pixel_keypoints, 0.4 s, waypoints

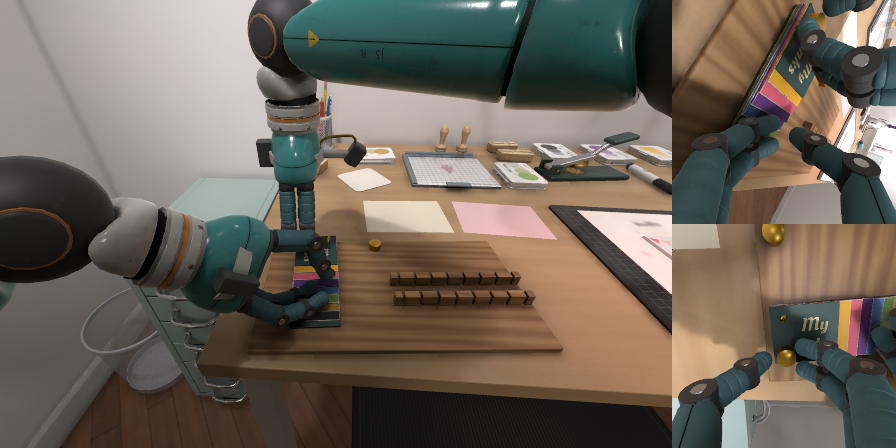R -47 10 407, 0 82 57, 2 57 -82, 21, tips 0 -20 145, 12 18 146, -12 18 146. L -22 68 327, 65 30 69, 49 -87 -8, 8, tips 0 13 145, 12 -12 147, -12 -12 147. Base. Head -1 35. Camera 286, 0 -82 -57

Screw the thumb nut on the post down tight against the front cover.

R458389497455502479477516515t500501500m500500500 L384556505487569503474605504t500500500i500494501m500499500 B500500500
